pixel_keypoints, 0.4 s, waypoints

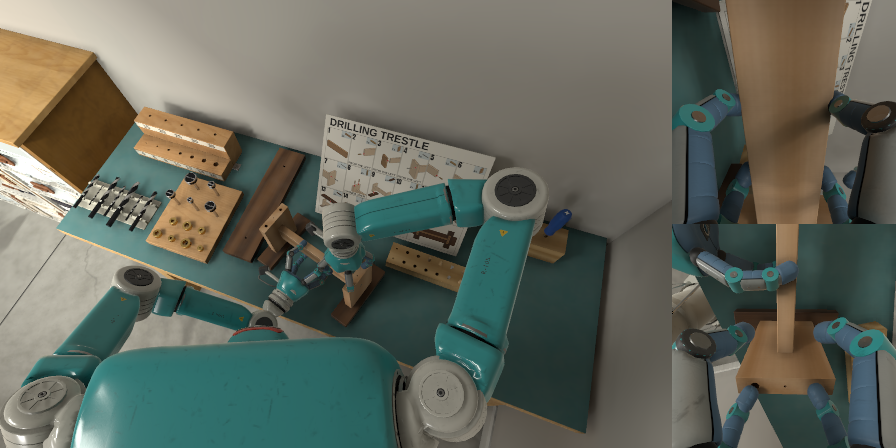R 25 101 899, 7 45 89, 99 -16 0, 66, tips 0 -40 123, 40 0 123, 0 39 123, -42 0 121. L -52 84 1004, 59 -74 33, -61 -67 -42, 78, tips 0 48 123, 44 0 123, 0 -43 122, -49 0 122. Base. Camera 1025, -7 -44 -90

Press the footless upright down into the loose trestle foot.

R508540521492572519530564519t500500500i500500500m500502501r504500504 L450602500469531505489563498t500456485i440496464m508557461r554497474 B500500500
